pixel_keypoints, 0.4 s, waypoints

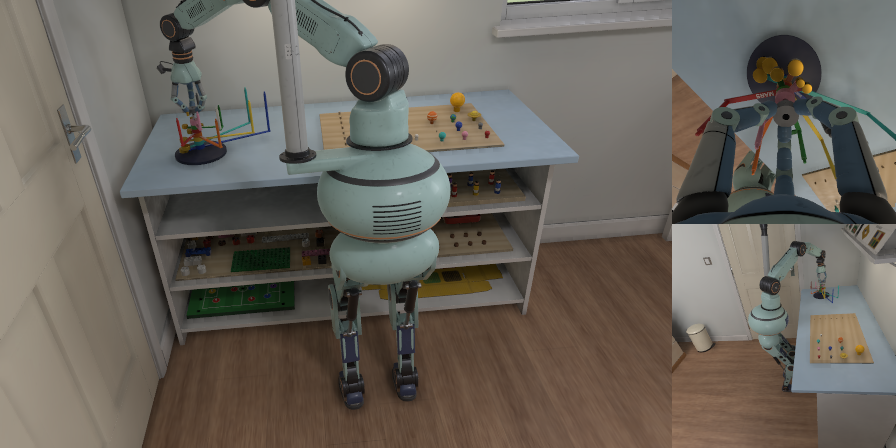R -456 -367 1704, 1 83 56, 78 -36 51, 22, tips 0 -17 146, 18 10 146, -17 10 145. Base. Camera 1536, -5 -84 -54

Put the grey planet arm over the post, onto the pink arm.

R349272502352329504360326499t500513493i480489488m518492490
